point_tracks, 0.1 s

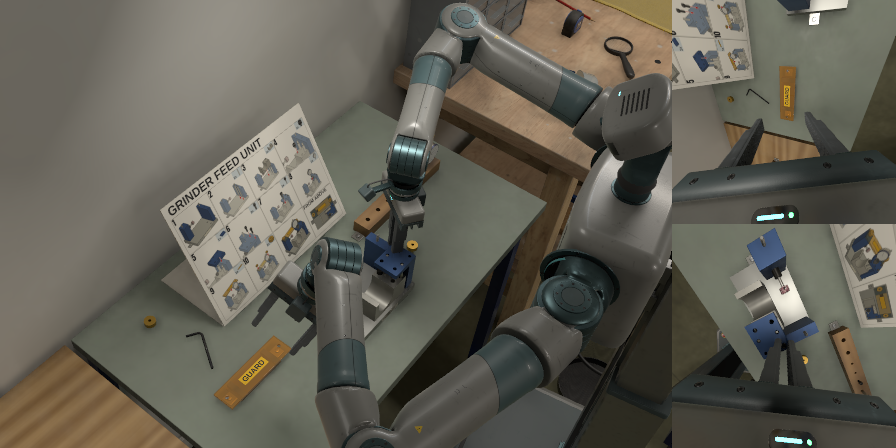R 127 41 1772, -4 65 76, -29 -73 62, 12. L -109 202 1536, -43 55 72, 79 61 1, 77. Camera 1487, 4 -65 -76
0: (400.2, 204.8, 1.681)
1: (397.1, 247.9, 1.762)
2: (392.2, 236.9, 1.781)
10: (302.2, 301.1, 1.450)
11: (297.1, 348.0, 1.537)
12: (255.7, 316.3, 1.536)

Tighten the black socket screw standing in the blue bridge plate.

0: (399.9, 204.6, 1.681)
1: (397.9, 249.9, 1.758)
2: (391.1, 234.6, 1.785)
10: (302.1, 301.0, 1.450)
11: (297.0, 347.9, 1.537)
12: (255.7, 316.3, 1.536)
